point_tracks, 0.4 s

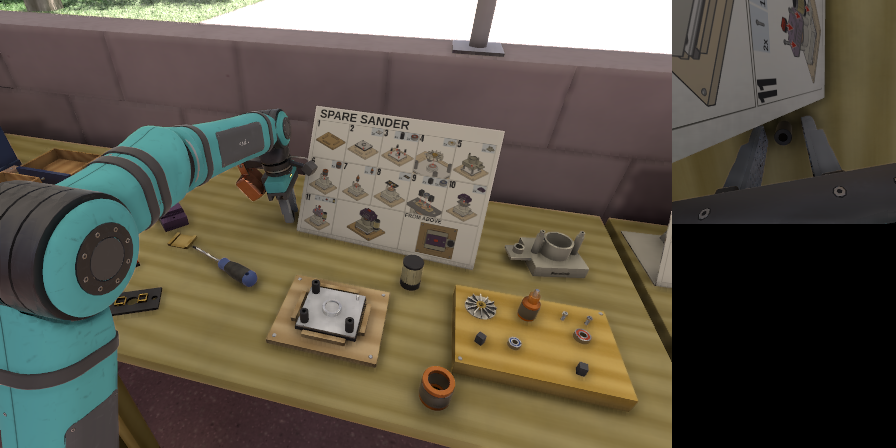R -114 -29 984, 16 80 58, -15 60 -79, 36. Camera 1434, 1 -80 -60
0: (278.7, 170.1, 0.915)
1: (292.7, 205.6, 1.006)
2: (287.5, 218.2, 0.962)

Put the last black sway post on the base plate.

0: (278.9, 170.5, 0.916)
1: (291.4, 209.9, 0.993)
2: (289.5, 214.5, 0.977)
